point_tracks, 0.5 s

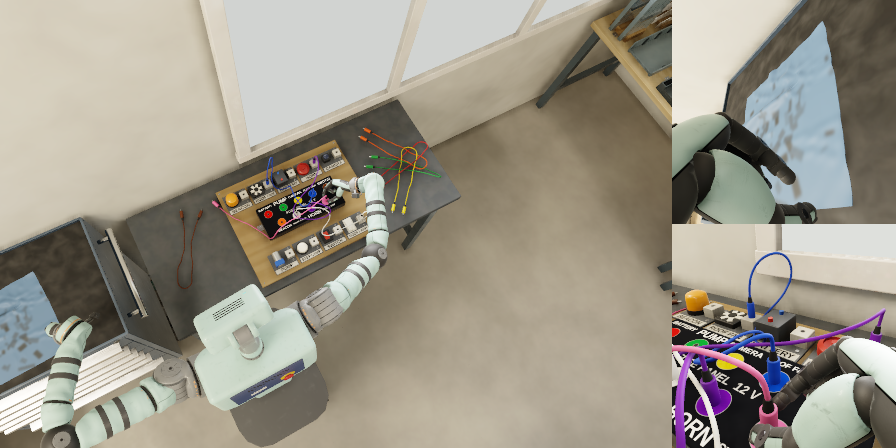R -34 -102 1950, -59 66 47, -65 -73 21, 9, tips 15 24 104, 13 54 105, 5 38 53. L -840 350 1546, -17 54 82, 93 37 -5, 10, tips 13 -24 104, 13 -56 105, 5 -36 62. Base. Camera 2694, 7 -33 -94
0: (344.7, 175.0, 1.894)
1: (328.6, 199.5, 1.947)
2: (323.8, 194.1, 1.953)
3: (0.015, 0.024, 0.104)
4: (0.013, 0.054, 0.105)
5: (0.005, 0.038, 0.053)
10: (50.8, 321.9, 1.447)
11: (66.7, 338.6, 1.545)
12: (58.0, 334.9, 1.547)
13: (0.013, -0.024, 0.104)
14: (0.013, -0.056, 0.105)
15: (0.005, -0.036, 0.062)
base: (0.000, 0.000, 0.000)

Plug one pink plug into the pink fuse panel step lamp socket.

0: (340.9, 175.7, 1.868)
1: (328.3, 199.5, 1.939)
2: (323.3, 193.9, 1.946)
3: (0.013, 0.024, 0.104)
4: (0.012, 0.055, 0.105)
5: (0.005, 0.037, 0.060)
10: (50.9, 321.9, 1.447)
11: (66.8, 338.6, 1.545)
12: (58.1, 334.9, 1.547)
13: (0.013, -0.023, 0.104)
15: (0.005, -0.036, 0.063)
